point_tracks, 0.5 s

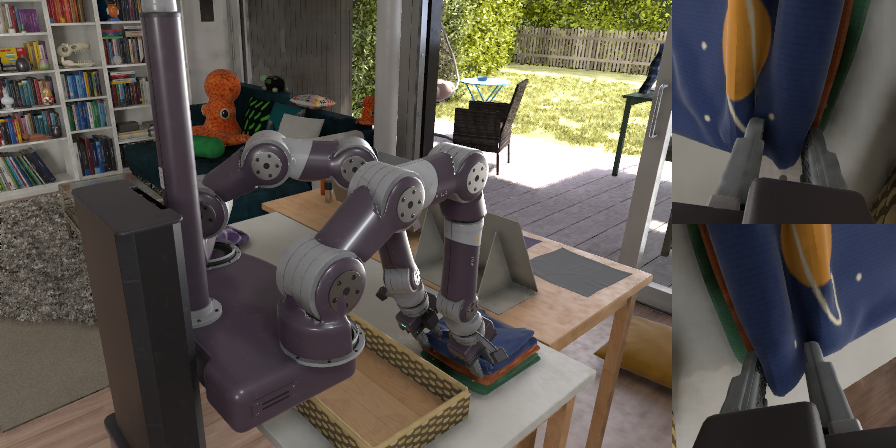R 318 305 1191, 38 68 62, 68 -66 32, 32. L 222 267 1294, 38 69 62, -68 65 -32, 32. Base. Camera 1602, 0 -93 -38
0: (468.6, 332.2, 1.116)
1: (474.0, 372.2, 1.183)
2: (488.3, 354.2, 1.199)
10: (414.5, 305.5, 1.220)
11: (422.1, 343.9, 1.286)
12: (435.9, 328.1, 1.302)
base: (0.000, 0.000, 0.000)

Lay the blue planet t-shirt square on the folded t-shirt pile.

0: (473.7, 321.8, 1.118)
1: (471.2, 368.9, 1.171)
2: (486.4, 353.9, 1.194)
10: (420.1, 295.6, 1.222)
11: (419.7, 340.2, 1.274)
12: (434.7, 327.4, 1.297)
